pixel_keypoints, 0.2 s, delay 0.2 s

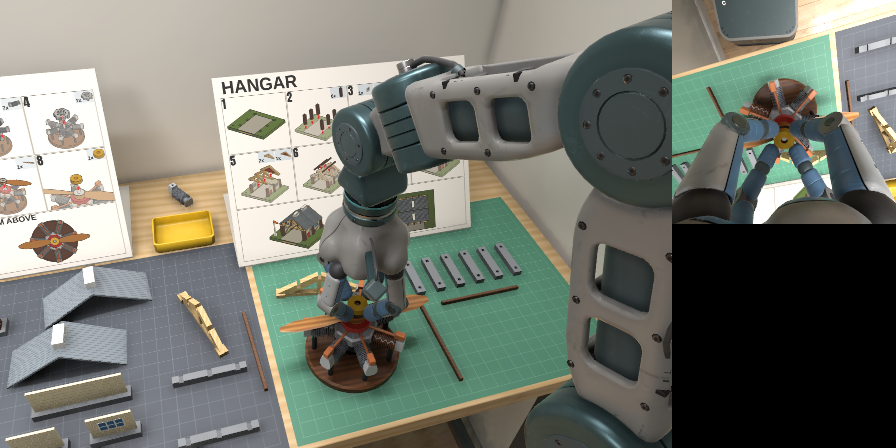R 29 100 732, -5 73 69, -73 -49 47, 25, tips 0 -22 156, 23 0 157, 0 22 157, -23 0 156. Base. Camera 688, 5 -73 -68

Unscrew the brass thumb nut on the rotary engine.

R529514501518634490523591510t500499500i501500500m500502500r499500500
